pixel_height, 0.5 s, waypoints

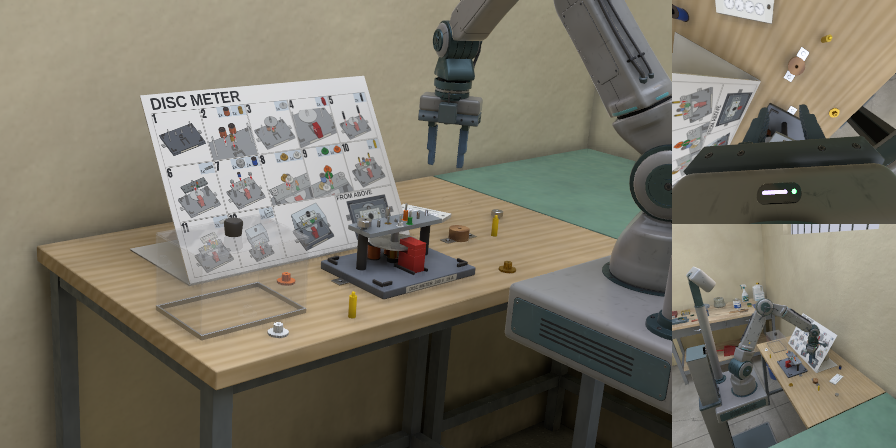R 232 463 1844, 0 100 0, 97 0 -26, 43. Base. Camera 631, 2 31 95, 100 -5 0

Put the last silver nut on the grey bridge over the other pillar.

R477157149501421501500 B500500500
